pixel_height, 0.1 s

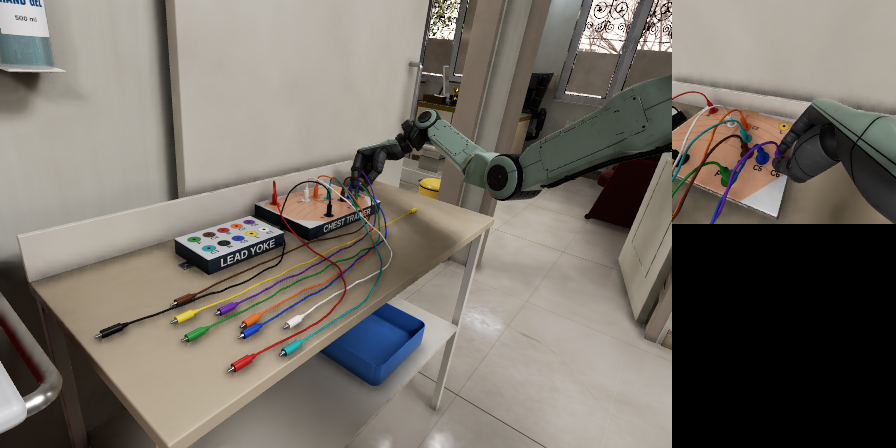R 101 356 1128, -35 82 -45, -77 2 64, 0, tips 18 42 148, 22 67 150, 8 54 76, -14 52 67. Base. Camera 424, 4 40 92, 100 -9 0

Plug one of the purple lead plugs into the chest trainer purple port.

R358185064500500500501t502518494i503483493m500500499r500500500 B500500500
